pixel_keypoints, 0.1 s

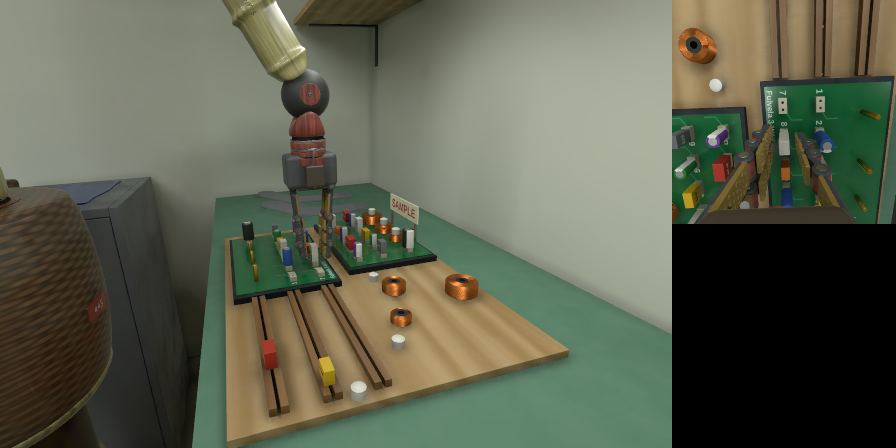R -43 43 706, 3 95 32, -96 12 -27, 30. Camera 325, -4 -95 -31

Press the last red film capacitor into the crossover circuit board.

R473422486
